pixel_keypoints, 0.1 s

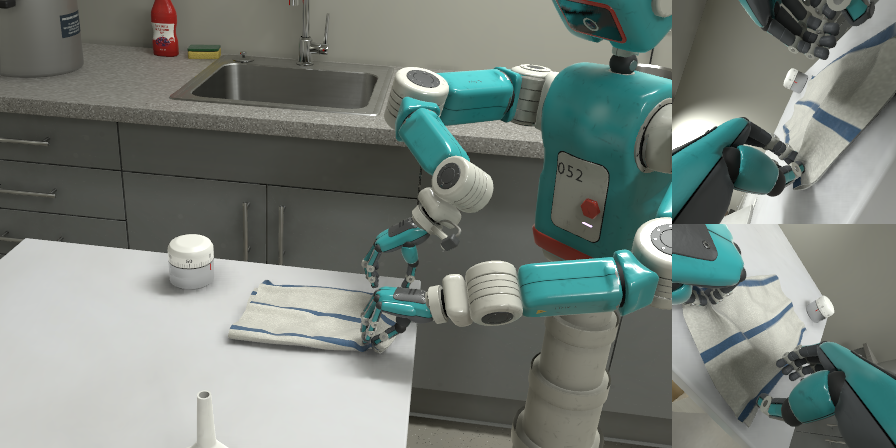R 73 78 992, -6 92 38, -99 -9 7, 30, tips 10 11 82, 14 51 82, 2 51 82, -8 51 80, -19 52 72. L 41 134 910, -56 75 36, 78 62 -7, 0, tips 9 -20 81, 12 -30 82, 5 -29 83, -9 -28 80, -17 -30 72. Camera 1452, 4 -90 -43

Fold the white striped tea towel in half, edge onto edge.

R563470501574596502534590502t500500500i500500500m500500500r500500500l500500500 L591555500t502487496i501505497m498505497r500500500l499499500
